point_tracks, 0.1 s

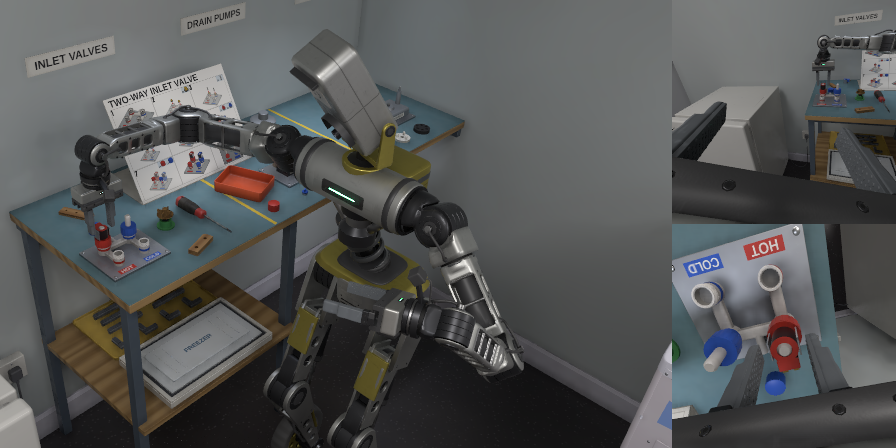R -577 3 1790, -8 82 56, -66 38 -65, 43. L 12 132 1315, -92 -23 32, 37 -18 91, 110. Base. Camera 1154, 8 -82 -57
0: (95.4, 182.5, 1.723)
1: (111.4, 219.4, 1.811)
2: (89.0, 229.1, 1.770)
10: (404.7, 313.9, 1.277)
11: (354.0, 286.5, 1.375)
12: (328.3, 306.2, 1.256)
base: (0.000, 0.000, 0.000)

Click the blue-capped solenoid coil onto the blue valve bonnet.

0: (94.3, 169.5, 1.714)
1: (115.3, 206.5, 1.805)
2: (82.5, 215.7, 1.763)
10: (404.9, 313.9, 1.277)
11: (354.1, 286.5, 1.375)
12: (328.4, 306.2, 1.256)
